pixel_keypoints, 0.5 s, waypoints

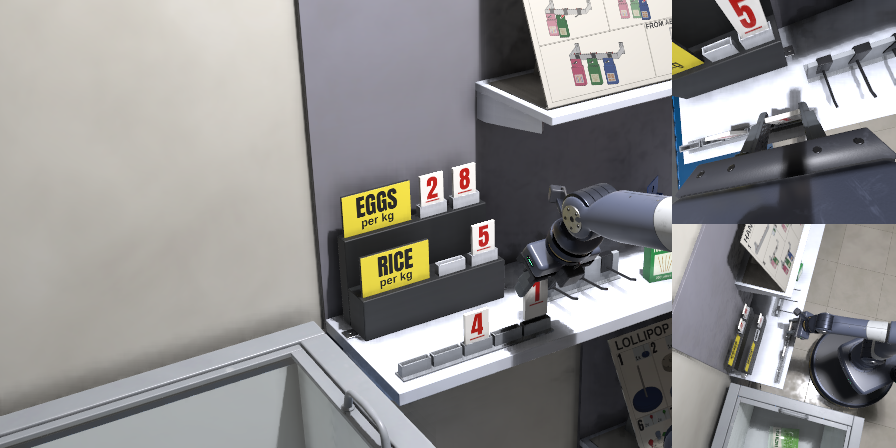R 317 95 1676, -20 50 84, 90 -24 36, 43. Base. Camera 914, -7 -90 -43

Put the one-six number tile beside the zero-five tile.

R685461490644528492673515490 B500500500
